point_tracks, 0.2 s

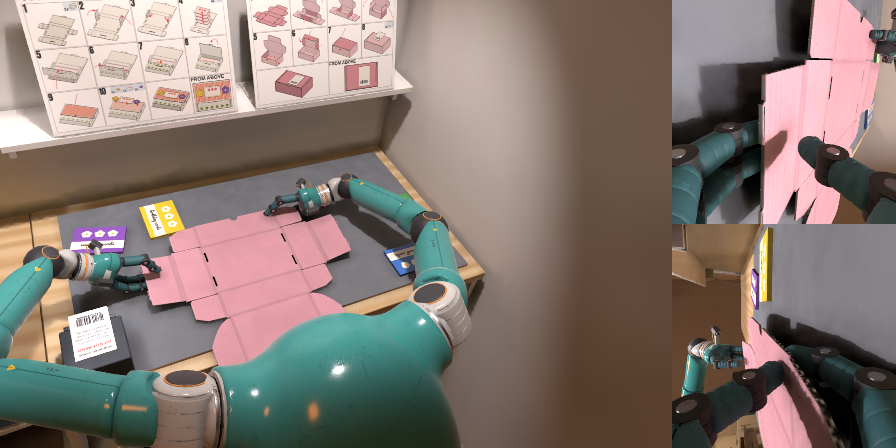R -184 -26 1407, -93 34 -12, 9 55 83, 0, tips 0 -7 142, 12 8 145, -12 8 145. L -435 118 1200, 64 17 75, 64 -65 -40, 19, tips 0 19 145, 12 -17 146, -12 -18 146. Base. Camera 1024, 13 -71 -69
0: (309.0, 198.9, 1.421)
1: (267.4, 211.4, 1.398)
2: (268.8, 215.5, 1.415)
3: (0.000, -0.007, 0.142)
4: (0.012, 0.008, 0.145)
5: (-0.012, 0.008, 0.145)
10: (99.1, 268.2, 1.110)
11: (153.7, 268.3, 1.192)
12: (145.4, 278.5, 1.207)
13: (0.000, 0.019, 0.145)
14: (0.012, -0.017, 0.146)
15: (-0.012, -0.018, 0.146)
base: (0.000, 0.000, 0.000)

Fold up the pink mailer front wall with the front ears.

0: (309.0, 199.3, 1.422)
1: (267.3, 211.6, 1.399)
2: (268.7, 215.7, 1.415)
3: (0.000, 0.001, 0.138)
4: (0.012, 0.000, 0.142)
5: (-0.012, 0.001, 0.142)
10: (99.0, 268.1, 1.109)
11: (154.0, 267.7, 1.191)
12: (144.9, 278.9, 1.208)
13: (0.000, 0.022, 0.145)
14: (0.012, -0.020, 0.146)
15: (-0.012, -0.021, 0.147)
